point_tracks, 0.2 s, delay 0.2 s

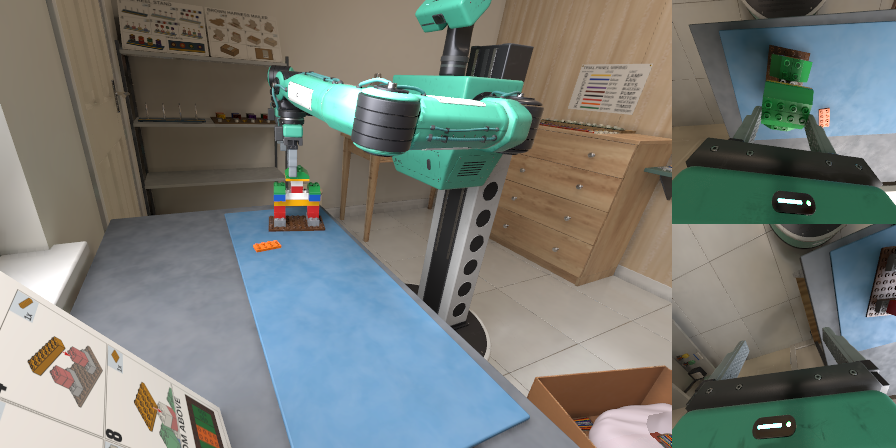R -189 -279 1120, -7 91 42, 24 42 -88, 110. L -120 -150 885, -5 92 39, 18 39 -90, 62. Base. Camera 401, 6 -91 -40
0: (280.6, 105.9, 1.071)
1: (279.0, 138.9, 1.177)
2: (282.5, 146.4, 1.064)
10: (291.1, 122.7, 0.838)
11: (292.0, 172.0, 0.848)
12: (290.3, 164.8, 0.922)
base: (0.000, 0.000, 0.000)

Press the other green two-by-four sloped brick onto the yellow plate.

0: (280.4, 105.9, 1.070)
1: (278.8, 138.9, 1.177)
2: (282.3, 146.5, 1.063)
10: (291.0, 122.7, 0.838)
11: (291.8, 171.5, 0.852)
12: (290.4, 165.3, 0.916)
